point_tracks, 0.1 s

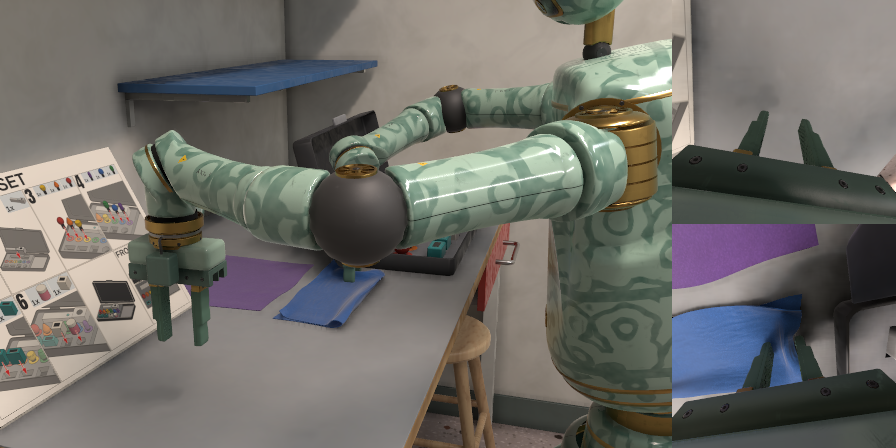R 31 90 1357, -1 97 23, 31 -22 92, 30. L -193 136 918, 1 97 26, 95 7 -31, 41. Base. Camera 469, -1 -96 -27
0: (352.4, 208.5, 1.329)
1: (347.5, 275.3, 1.334)
2: (355.4, 267.8, 1.380)
10: (175.0, 239.7, 0.887)
11: (203.2, 334.0, 0.909)
12: (160.6, 328.4, 0.928)
base: (0.000, 0.000, 0.000)

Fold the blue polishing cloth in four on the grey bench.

0: (351.9, 210.1, 1.328)
1: (347.3, 276.7, 1.334)
2: (354.5, 270.0, 1.376)
10: (174.9, 239.6, 0.887)
11: (203.1, 333.9, 0.909)
12: (160.5, 328.3, 0.928)
